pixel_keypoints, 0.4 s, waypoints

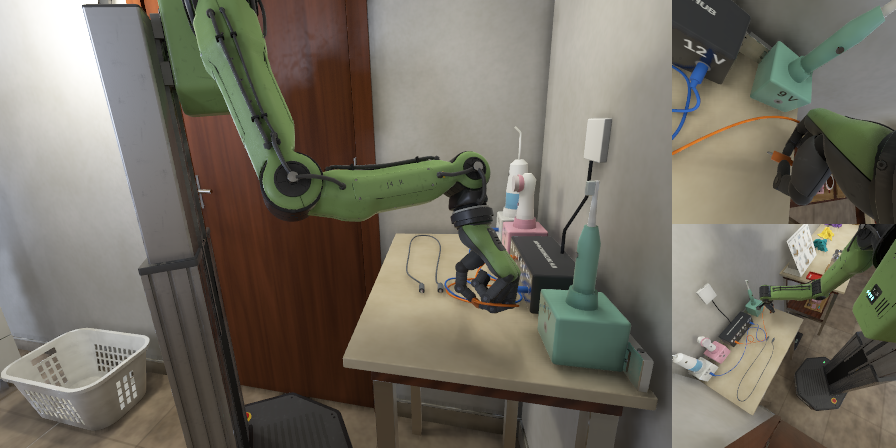R 232 140 559, -32 91 25, 69 41 -60, 1, tips 18 35 105, 18 57 108, 7 44 63, -10 42 56. Base. Camera 373, -9 -96 -27

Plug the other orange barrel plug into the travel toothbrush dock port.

R651540454643625503650633500t500504498i501495497m500500500r500500500
